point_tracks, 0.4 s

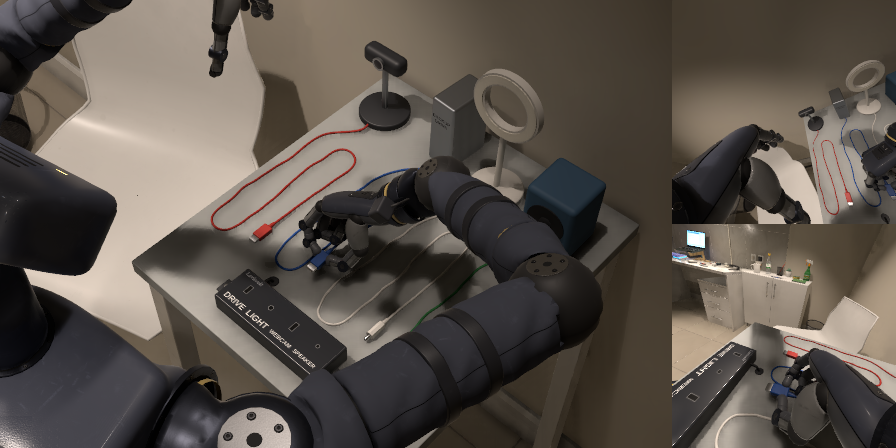R -20 51 1349, -36 80 48, -74 -56 37, 3, tips 18 33 107, 18 59 109, 6 43 64, -10 41 57, -21 41 52. L -116 -225 1177, 2 64 77, -43 70 -57, 96, tips 15 12 123, 21 -106 124, 4 -106 125, -13 -107 122, -28 -104 102. Camera 1090, -2 -64 -77
0: (352.5, 189.0, 1.291)
1: (327.0, 264.3, 1.345)
2: (314.6, 254.6, 1.354)
3: (0.018, 0.033, 0.107)
4: (0.018, 0.059, 0.109)
5: (0.006, 0.043, 0.064)
6: (-0.010, 0.041, 0.057)
7: (-0.021, 0.041, 0.052)
10: (228.8, -48.1, 1.085)
11: (215.3, 65.7, 1.144)
12: (262.2, 9.5, 1.210)
13: (0.015, 0.012, 0.123)
14: (0.021, -0.106, 0.124)
15: (0.004, -0.106, 0.125)
16: (-0.013, -0.107, 0.122)
17: (-0.028, -0.104, 0.102)

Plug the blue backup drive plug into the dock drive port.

0: (330.1, 184.5, 1.217)
1: (308.4, 245.7, 1.303)
2: (295.0, 239.1, 1.303)
3: (0.019, 0.048, 0.099)
4: (0.021, 0.044, 0.099)
5: (0.006, 0.044, 0.062)
6: (-0.011, 0.043, 0.055)
7: (-0.022, 0.042, 0.051)
10: (228.7, -48.0, 1.085)
11: (215.2, 65.9, 1.144)
12: (262.1, 9.6, 1.210)
